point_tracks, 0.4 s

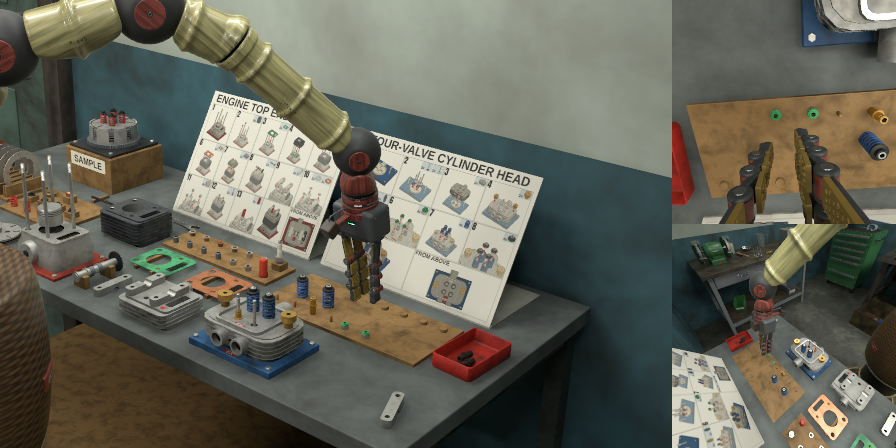R 56 118 1880, 8 86 50, -76 -27 59, 22. Base. Camera 929, 3 -92 -38
0: (361.7, 231.4, 1.820)
1: (375.2, 292.0, 1.867)
2: (357.2, 284.9, 1.892)
base: (0.000, 0.000, 0.000)

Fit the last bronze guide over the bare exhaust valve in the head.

0: (322.7, 218.7, 1.884)
1: (332.1, 280.4, 1.923)
2: (314.9, 273.7, 1.947)
